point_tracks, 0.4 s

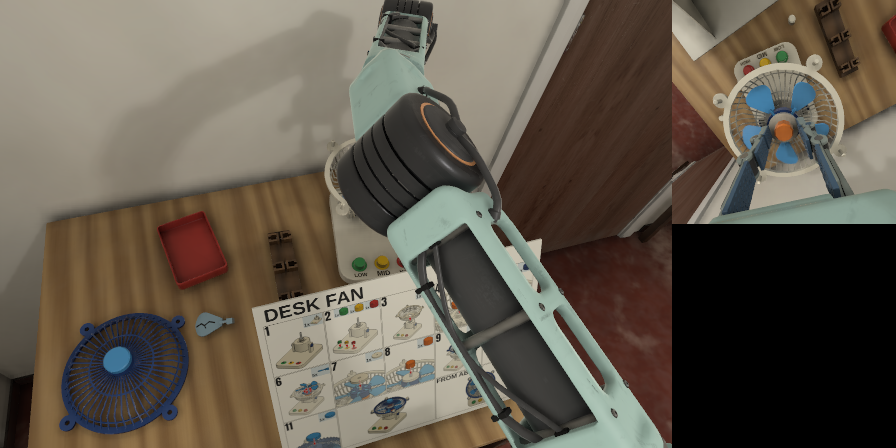R 82 -112 869, -5 58 81, -100 -2 -5, 46. Base. Camera 807, 4 -58 -81
0: (387.7, 113.5, 0.771)
1: (396.2, 163.5, 0.870)
2: (361.3, 162.7, 0.867)
base: (0.000, 0.000, 0.000)

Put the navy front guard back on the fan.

0: (376.9, 105.4, 0.736)
1: (392.2, 156.4, 0.838)
2: (345.4, 159.7, 0.828)
